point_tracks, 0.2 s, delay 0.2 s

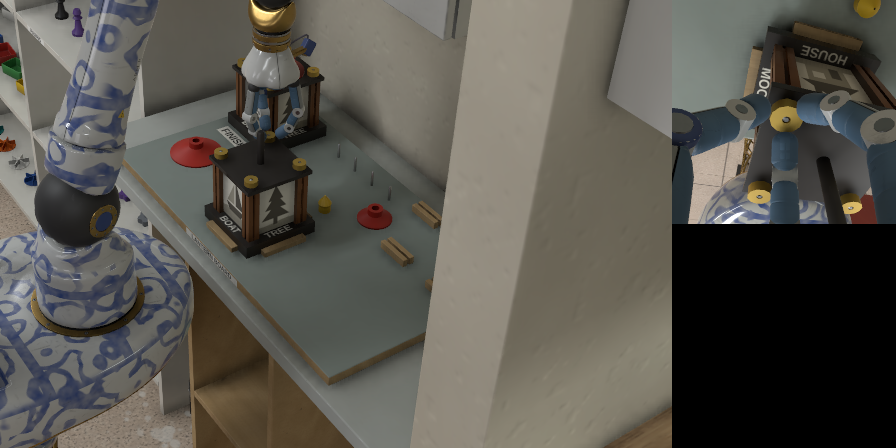R -109 -156 1823, -6 82 57, 35 55 -76, 20, tips 0 -18 147, 16 9 147, -15 10 148. Base. Camera 1173, 5 -78 -62
0: (269.9, 60.5, 1.754)
1: (264.3, 121.1, 1.838)
2: (271.9, 133.1, 1.807)
3: (0.000, -0.018, 0.147)
4: (0.016, 0.009, 0.147)
5: (-0.015, 0.010, 0.148)
base: (0.000, 0.000, 0.000)

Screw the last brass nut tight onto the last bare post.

0: (270.5, 59.5, 1.754)
1: (255.0, 123.8, 1.826)
2: (281.8, 128.8, 1.818)
3: (0.000, -0.021, 0.147)
4: (0.018, 0.010, 0.147)
5: (-0.018, 0.011, 0.148)
